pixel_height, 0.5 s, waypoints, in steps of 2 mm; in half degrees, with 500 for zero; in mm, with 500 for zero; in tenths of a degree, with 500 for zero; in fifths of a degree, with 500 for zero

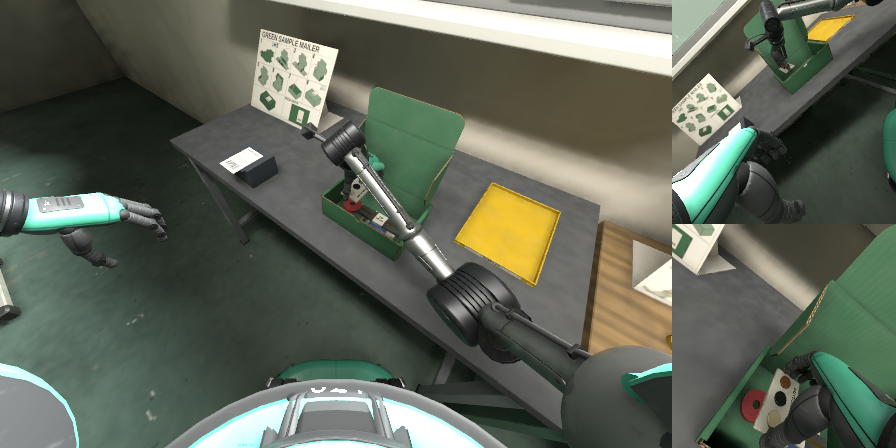R 57 427 452, -4 100 3, 61 0 79, 86, tips 15 -3 125, 21 97 126, 4 98 125, -13 97 122, -28 95 107. L -364 351 210, 0 100 -1, -70 -1 -71, 66, tips 15 -6 124, 21 -88 125, 4 -88 125, -13 -89 121, -27 -91 109. Base. Head 0 47. Camera 1306, 0 80 60, 100 0 0

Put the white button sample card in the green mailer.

R351197409497502496485t500520502i500488501m500495500r500496501l500500500 L134247478500500500501t500500500i500500500m500500500r500500500 B500500500 E500500
